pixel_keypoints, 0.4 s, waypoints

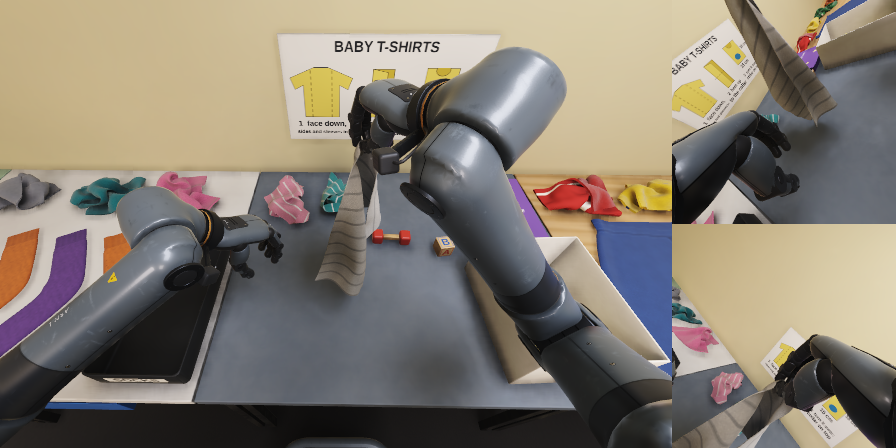R 43 -121 435, -17 31 94, -38 -90 22, 0, tips 16 44 121, 24 57 124, 6 57 123, -13 53 121. L -145 75 556, 1 66 75, -67 56 -49, 36, tips 16 -20 124, 26 -72 125, 6 -73 125, -15 -73 121. Base. Head 0 49. Camera 659, 0 -66 -75

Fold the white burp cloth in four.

R555288499t504523488i499483493m500493497r500501500 L409494500412571497437542502t500500500i500501500m500501500r500500500 B500500500 E500500
